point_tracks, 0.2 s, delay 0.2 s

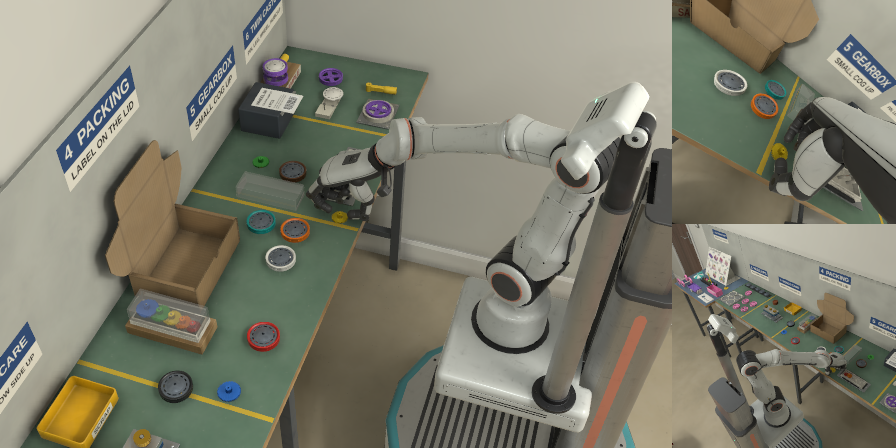R 9 -21 1924, -3 68 73, -94 -26 20, 19, tips 24 38 155, 24 96 157, 8 61 105, -14 57 94, -31 55 84. Base. Camera 1380, -1 -69 -72
0: (341.1, 176.2, 1.837)
1: (347.0, 215.9, 1.921)
2: (331.1, 211.6, 1.928)
3: (0.024, 0.038, 0.155)
4: (0.024, 0.096, 0.157)
5: (0.008, 0.061, 0.105)
6: (-0.014, 0.057, 0.094)
7: (-0.031, 0.055, 0.084)
base: (0.000, 0.000, 0.000)

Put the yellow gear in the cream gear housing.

0: (341.1, 179.4, 1.844)
1: (347.0, 218.9, 1.927)
2: (331.1, 214.5, 1.935)
4: (0.024, 0.095, 0.157)
5: (0.008, 0.061, 0.106)
7: (-0.030, 0.055, 0.084)
